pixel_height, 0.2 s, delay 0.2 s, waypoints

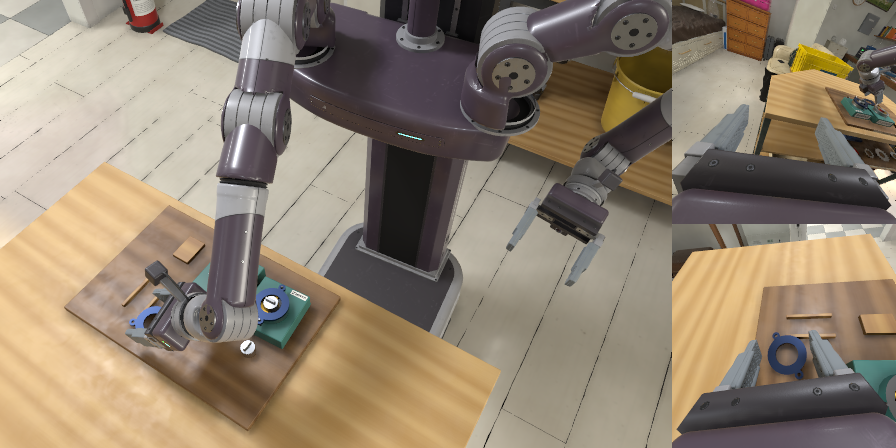R -313 825 450, -72 61 34, 40 -5 92, 67. L 322 756 509, -58 24 -77, -81 -12 57, 94. Base. Camera 876, -1 79 61, 100 1 0

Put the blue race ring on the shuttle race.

R151319036505500504500 L542259120500500500500 B500500500
